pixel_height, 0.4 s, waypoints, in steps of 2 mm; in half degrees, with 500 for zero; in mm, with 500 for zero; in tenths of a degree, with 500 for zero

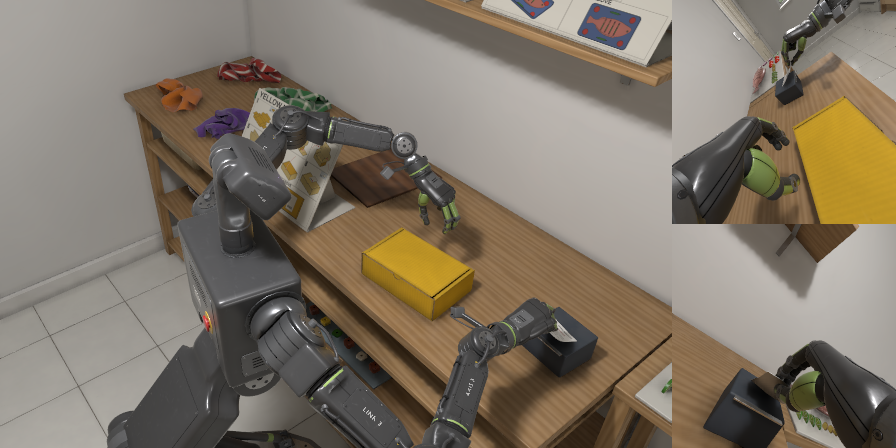R 452 1043 990, 60 71 37, 59 -71 38, 0, tips 16 40 123, 23 52 125, 6 50 124, -10 42 56, -22 42 51. L 256 1024 1323, 9 99 -6, -76 11 65, 46, tips 16 -18 124, 23 -79 125, 6 -80 125, -10 -40 65, -21 -39 59. Base. Camera 2022, 0 61 79, 100 0 0

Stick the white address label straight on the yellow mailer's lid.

R539299524502500498500t502512496i499494497m499493497r500500500l500500500 L447225498505507507506t499505500i501498500m500499500r500500500l500500501 B500500500
